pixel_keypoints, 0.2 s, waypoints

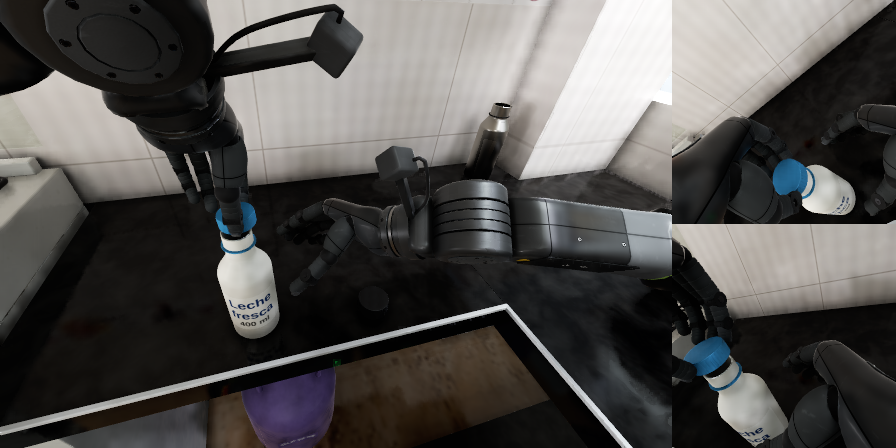R -58 43 387, -79 58 19, -26 -60 75, 92, tips 15 -6 124, 21 101 125, 4 102 125, -12 101 121, -28 99 105. L -111 -15 320, -3 79 62, 27 60 -75, 34, tips 14 -23 124, 22 -71 125, 4 -72 125, -12 -65 122, -28 -67 109. Camera 406, 3 -78 -62

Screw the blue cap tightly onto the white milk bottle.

R500495523436618529430532516t500501500i500498500m500499500r500499500l500500500 L374309503399493521399465486t503471491i498517496m501512496l500500500
